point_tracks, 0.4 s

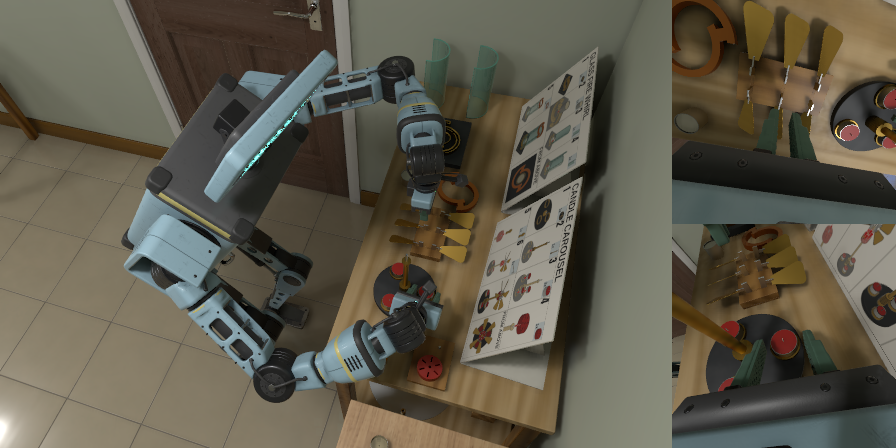R 220 172 1383, 36 -28 89, 91 29 -28, 49. L 232 -29 1456, 11 57 82, -31 80 -51, 15. Base. Camera 1311, -7 -55 -83
0: (412.9, 313.2, 1.276)
1: (411.0, 288.2, 1.392)
2: (438.0, 297.4, 1.373)
10: (425.1, 182.9, 1.358)
11: (422.8, 217.1, 1.447)
12: (425.8, 206.4, 1.465)
base: (0.000, 0.000, 0.000)

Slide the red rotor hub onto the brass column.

0: (385.1, 337.1, 1.219)
1: (406.9, 314.3, 1.328)
2: (430.1, 345.8, 1.281)
10: (425.0, 182.8, 1.358)
11: (422.7, 217.1, 1.447)
12: (425.7, 206.4, 1.465)
